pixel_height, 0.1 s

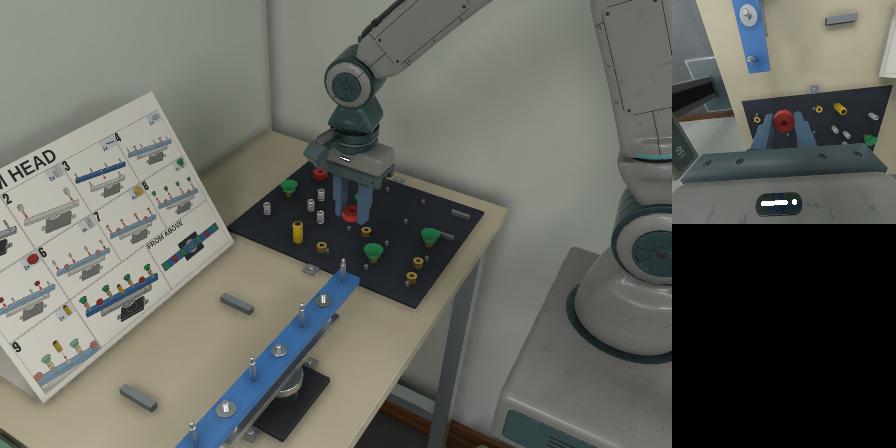R 37 583 803, 1 100 0, -84 1 54, 28. Base. Camera 738, 1 60 80, 100 -2 0

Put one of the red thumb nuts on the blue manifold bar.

R334229158499481500472 B500500500
